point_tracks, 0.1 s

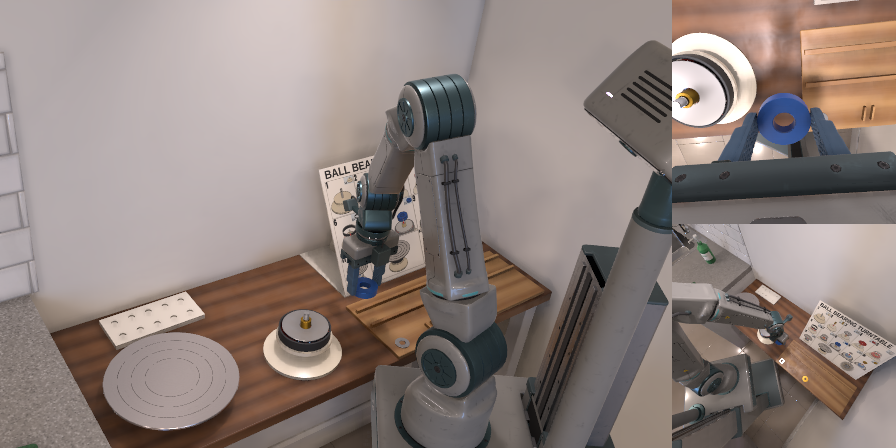R 59 123 1510, -10 83 55, 81 -26 53, 55. Base. Camera 1060, 10 -83 -54
0: (370.8, 235.2, 1.444)
1: (349.0, 288.2, 1.491)
2: (377.7, 277.4, 1.530)
base: (0.000, 0.000, 0.000)

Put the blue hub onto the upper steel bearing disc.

0: (345.6, 240.7, 1.419)
1: (324.8, 294.0, 1.466)
2: (352.4, 283.9, 1.503)
